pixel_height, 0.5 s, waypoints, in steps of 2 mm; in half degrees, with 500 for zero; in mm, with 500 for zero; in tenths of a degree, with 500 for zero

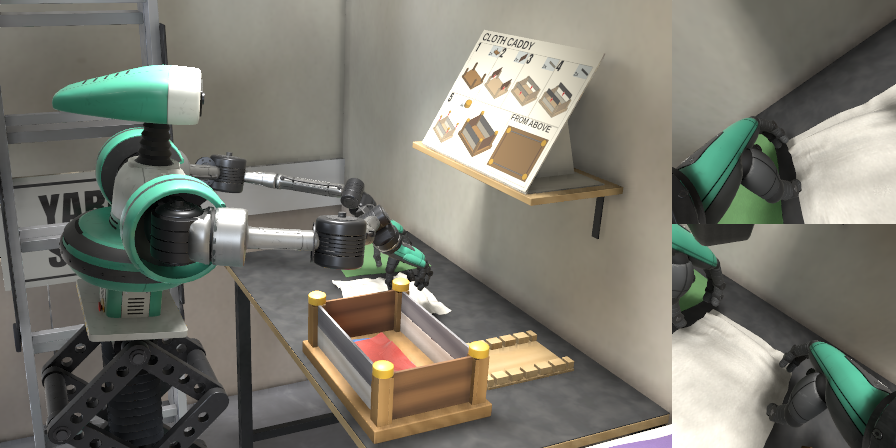R 181 787 1768, -2 99 11, 94 -2 35, 57, tips 15 11 124, 24 83 125, 6 83 126, -10 40 66, -22 39 60. L 160 799 1962, 4 100 -3, -90 2 -44, 58, tips 15 -11 124, 24 -83 125, 7 -83 125, -10 -40 66, -22 -39 60. Base. Camera 1660, 1 34 94, 100 -2 0

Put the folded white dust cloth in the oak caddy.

R402286435500508500501t500500500i501500500m500500500r500500500l500500500 L378263432493519498501t500500500i500500500m500499500r500500500l501500500 B500500500
